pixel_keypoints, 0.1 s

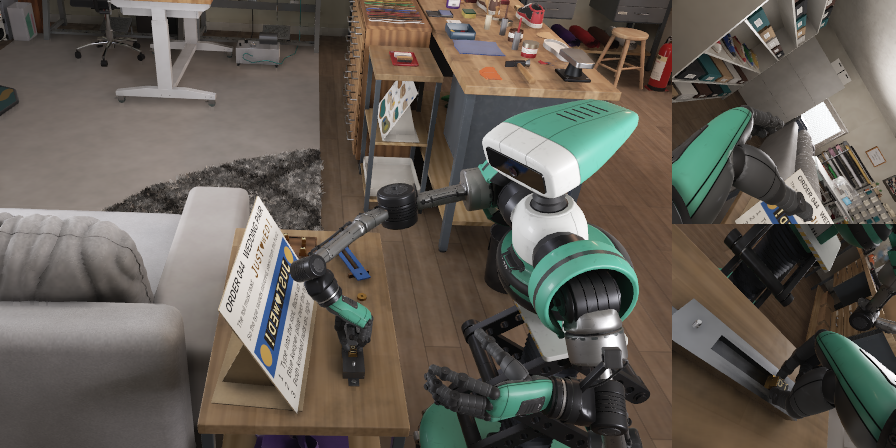R 39 275 1412, -3 94 33, 100 2 2, 3, tips 16 33 124, 16 59 126, 7 44 69, -10 41 61, -21 40 55. L 182 192 927, -70 -50 50, 70 -36 62, 96, tips 15 12 123, 21 -106 124, 4 -106 125, -13 -107 122, -28 -104 102. Base. Camera 1029, 6 -84 -54

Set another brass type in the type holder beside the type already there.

R518609500510681500523681500t500499500i500502500m500500500r500500501l500500500 L691771500 B500500500
